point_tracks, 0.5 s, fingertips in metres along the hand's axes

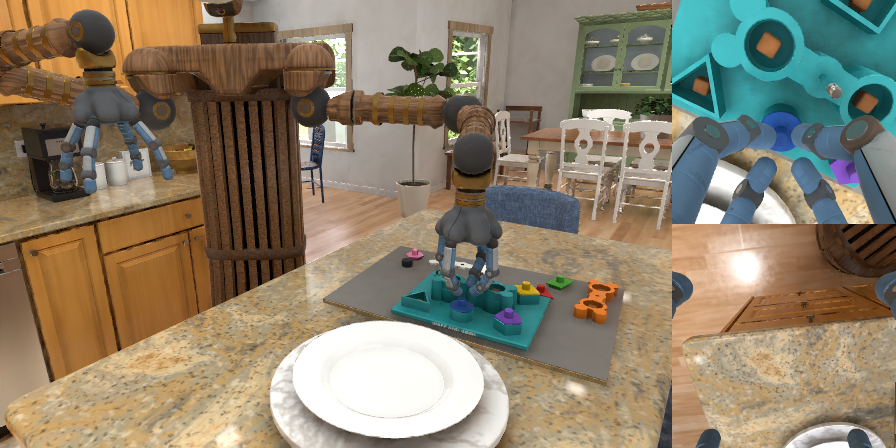R -472 -109 1003, 2 95 31, 100 -2 -2, 195, tips 0 -110 179, 109 0 179, 0 109 179, -109 0 179. L 276 130 1001, 2 95 30, 76 -21 61, 26, tips 0 23 179, 23 0 178, 0 -23 179, -23 0 179. Base. Camera 543, -3 -95 -31
0: (105.6, 115.6, 0.966)
1: (66.0, 173.6, 1.005)
2: (165.1, 171.5, 1.000)
3 thumb: (0.000, -0.110, 0.179)
4 index: (0.109, 0.000, 0.179)
5 middle: (0.000, 0.109, 0.179)
6 ring: (-0.109, 0.000, 0.179)
10: (467.0, 230.7, 0.965)
11: (469.8, 280.6, 1.016)
12: (457.0, 286.9, 0.987)
13 thumb: (0.000, 0.023, 0.179)
14 index: (0.023, 0.000, 0.178)
15 middle: (0.000, -0.023, 0.179)
16 ring: (-0.023, 0.000, 0.179)
base: (0.000, 0.000, 0.000)

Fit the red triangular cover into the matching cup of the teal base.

0: (105.8, 115.4, 0.966)
1: (66.2, 173.4, 1.005)
2: (165.3, 171.2, 1.001)
10: (501.3, 199.6, 0.992)
11: (504.9, 250.4, 1.037)
12: (488.5, 254.1, 1.018)
14 index: (0.023, 0.000, 0.179)
16 ring: (-0.024, 0.000, 0.179)
